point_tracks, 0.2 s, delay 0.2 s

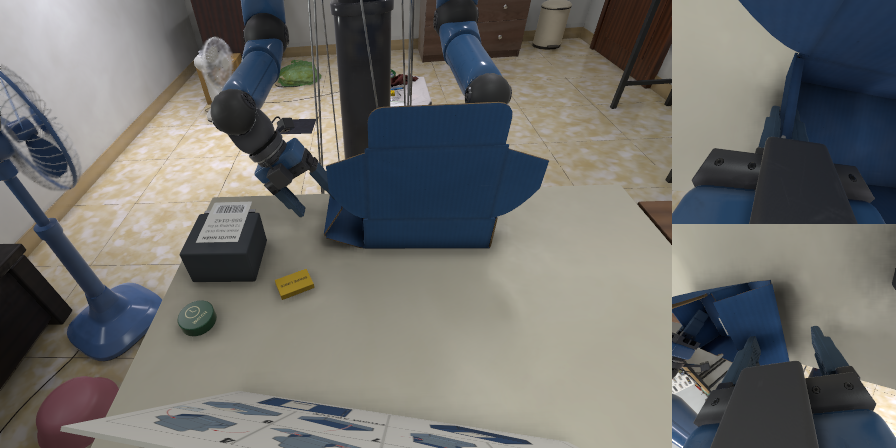R -40 -48 764, 59 63 50, -80 40 45, 74. L 282 -15 743, 3 98 18, -99 1 11, 14. Base. Camera 1323, -8 -75 -65
0: (273.9, 155.3, 0.704)
1: (333.9, 188.4, 0.743)
2: (296.7, 208.9, 0.785)
10: (484.3, 151.9, 0.721)
11: (472.3, 215.5, 0.745)
12: (490.8, 215.3, 0.741)
base: (0.000, 0.000, 0.000)

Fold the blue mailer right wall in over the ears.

0: (275.2, 155.5, 0.704)
1: (337.8, 185.1, 0.737)
2: (302.3, 208.4, 0.782)
10: (482.9, 154.2, 0.726)
11: (471.4, 217.3, 0.749)
12: (488.7, 217.2, 0.746)
